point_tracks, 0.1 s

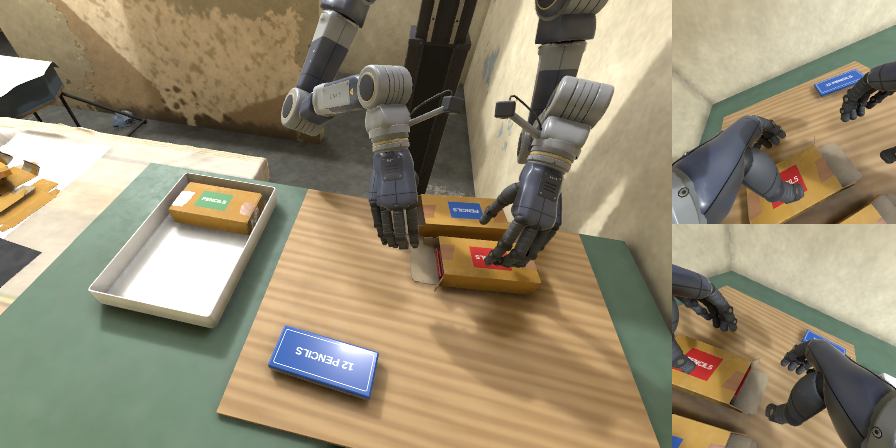R 134 2 590, 29 68 67, -16 72 -67, 62, tips 15 8 124, 21 85 126, 4 85 125, -12 86 122, -28 88 109. L 263 23 566, -32 61 73, 15 -72 67, 74, tips 15 -3 124, 21 -95 126, 4 -89 125, -12 -90 122, -28 -92 108. Base. Camera 547, 3 -68 -74
0: (399.1, 171.4, 0.510)
1: (410.3, 208.4, 0.617)
2: (409.9, 241.9, 0.562)
3: (0.015, 0.008, 0.124)
4: (0.021, 0.085, 0.126)
5: (0.004, 0.085, 0.125)
6: (-0.012, 0.086, 0.122)
7: (-0.028, 0.088, 0.109)
10: (543.3, 188.2, 0.479)
11: (484.7, 216.8, 0.597)
12: (493.6, 258.2, 0.534)
13: (0.015, -0.003, 0.124)
14: (0.021, -0.095, 0.126)
15: (0.004, -0.089, 0.125)
16: (-0.012, -0.090, 0.122)
17: (-0.028, -0.092, 0.108)
base: (0.000, 0.000, 0.000)

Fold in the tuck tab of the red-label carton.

0: (399.1, 171.6, 0.510)
1: (410.3, 208.5, 0.618)
2: (409.9, 242.1, 0.563)
5: (0.004, 0.086, 0.125)
7: (-0.027, 0.088, 0.109)
10: (542.7, 188.5, 0.479)
11: (484.5, 217.7, 0.597)
12: (493.1, 257.6, 0.536)
13: (0.015, -0.005, 0.125)
14: (0.021, -0.092, 0.125)
15: (0.004, -0.088, 0.125)
16: (-0.012, -0.090, 0.121)
